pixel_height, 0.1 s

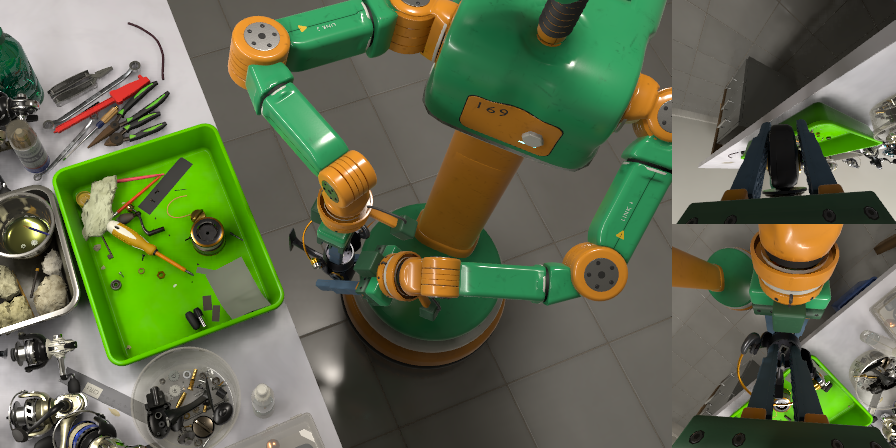R 75 1075 424, 3 100 -1, -43 1 -90, 14. L 67 1177 427, -61 74 28, -42 0 -91, 32. Camera 1261, 6 92 40, 100 -6 0

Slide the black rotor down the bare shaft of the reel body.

R338251183500500500510 L330272086500500500469
